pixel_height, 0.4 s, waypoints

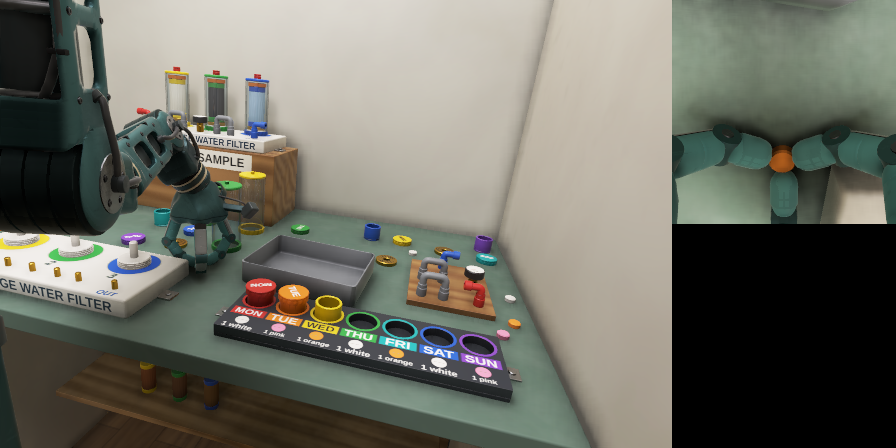R -215 316 643, 0 100 0, -64 0 -77, 16, tips 0 -18 136, 13 8 137, -13 8 137. Base. Camera 317, 3 31 95, 100 -9 0

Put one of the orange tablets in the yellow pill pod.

R199266003500500500484t500503499i495497498m505497498 B500500500
